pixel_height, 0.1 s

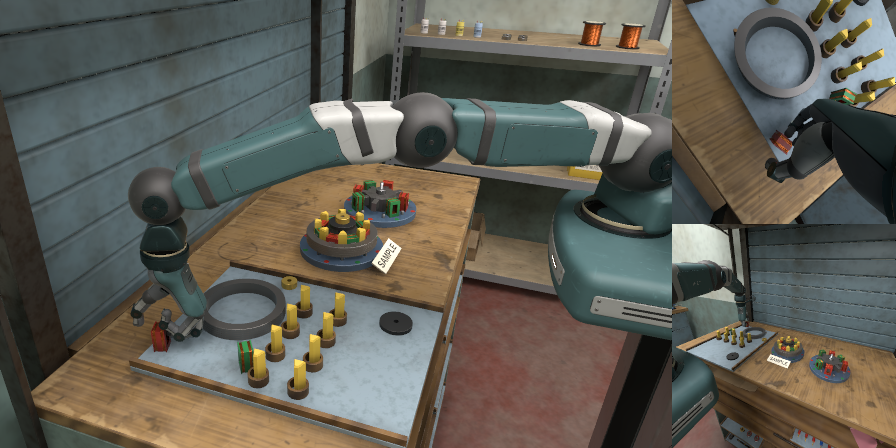R -263 528 656, -62 78 0, 78 62 -1, 21, tips 16 21 122, 17 69 107, 6 44 74. Base. Camera 571, 1 46 89, 100 -3 0

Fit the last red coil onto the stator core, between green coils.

R154328043500500500480t501524497i500500500m500499501 B500500500
